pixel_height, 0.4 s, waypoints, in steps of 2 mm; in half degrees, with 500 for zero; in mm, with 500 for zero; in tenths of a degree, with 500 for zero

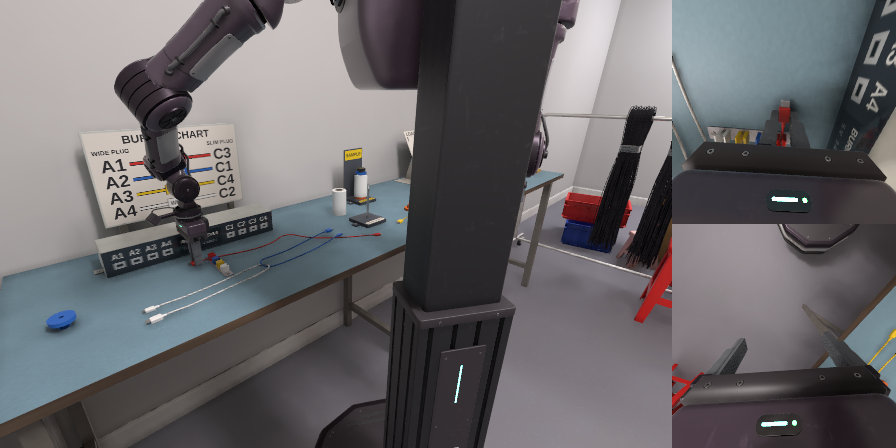R 511 335 1003, 0 100 0, -97 0 23, 110. L -395 431 828, 1 100 0, -65 0 76, 15. Base. Camera 1230, 0 37 93, 100 1 0

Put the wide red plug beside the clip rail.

R496204448 L192260398500500500486 B500500500
